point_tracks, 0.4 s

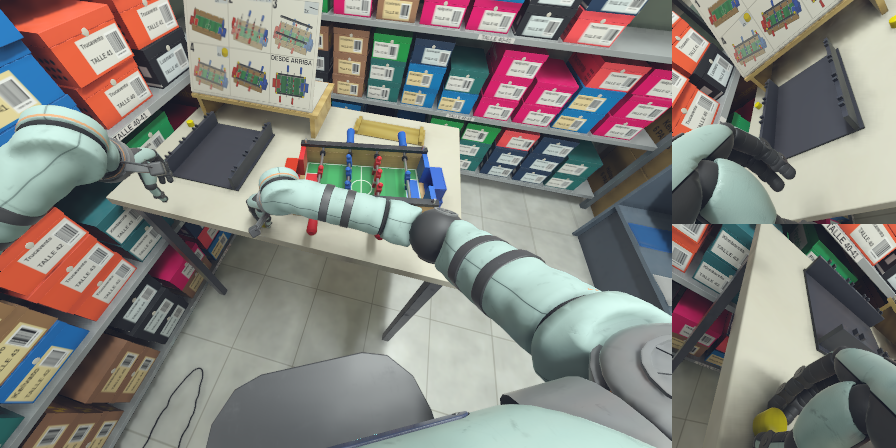R -184 -7 652, -2 57 82, -72 -58 38, 17, tips 13 25 105, 18 55 105, 4 54 106. L -339 -72 505, -2 56 82, 25 80 -54, 38, tips 13 -14 105, 18 -65 106, 3 -64 105. Base. Head -12 49. Camera 551, 2 -57 -82
0: (251.2, 187.9, 0.554)
1: (267.5, 224.2, 0.645)
2: (258.6, 216.0, 0.659)
3: (0.013, 0.025, 0.105)
4: (0.018, 0.055, 0.105)
5: (0.004, 0.054, 0.106)
10: (123.2, 134.8, 0.406)
11: (161.8, 197.2, 0.489)
12: (165.3, 176.1, 0.521)
13: (0.013, -0.014, 0.105)
14: (0.018, -0.065, 0.106)
15: (0.003, -0.064, 0.105)
base: (0.000, 0.000, 0.000)
head: (-0.201, 0.849)

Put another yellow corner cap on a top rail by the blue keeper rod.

0: (249.7, 184.1, 0.544)
1: (264.5, 219.7, 0.638)
2: (259.4, 215.0, 0.647)
3: (0.014, 0.034, 0.103)
4: (0.017, 0.049, 0.104)
5: (0.004, 0.051, 0.104)
10: (123.2, 134.8, 0.406)
11: (161.8, 197.3, 0.489)
12: (165.3, 176.1, 0.521)
15: (0.003, -0.065, 0.105)
